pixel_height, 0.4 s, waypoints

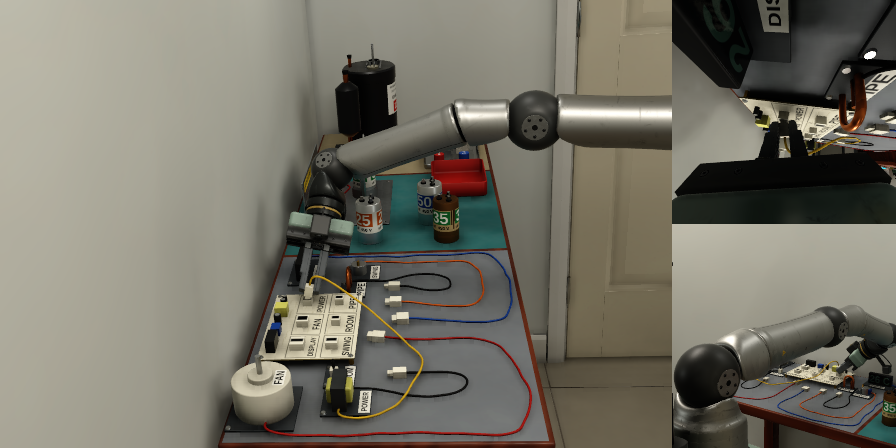R -98 656 1221, -22 66 -72, 97 23 -10, 13. Camera 700, -3 41 91, 100 8 0

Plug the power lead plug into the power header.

R309284044501499499517
